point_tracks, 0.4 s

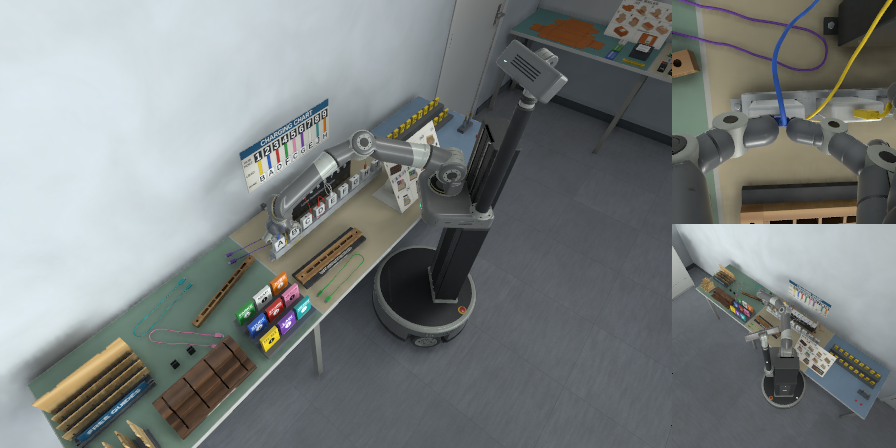R -253 43 1681, -17 39 91, 72 -58 38, 5, tips 0 -17 158, 30 95 176, 0 12 161, -30 94 177. Base. Camera 1442, 0 -65 -76
0: (277.8, 222.2, 1.572)
1: (274.6, 234.6, 1.676)
2: (279.1, 231.1, 1.686)
3: (0.000, -0.017, 0.158)
4: (0.030, 0.095, 0.176)
5: (0.000, 0.012, 0.161)
6: (-0.030, 0.094, 0.177)
base: (0.000, 0.000, 0.000)

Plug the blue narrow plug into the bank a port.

0: (278.0, 224.9, 1.584)
1: (275.5, 236.7, 1.689)
2: (279.0, 234.0, 1.697)
3: (0.000, -0.006, 0.153)
4: (0.030, 0.094, 0.176)
5: (0.000, -0.007, 0.150)
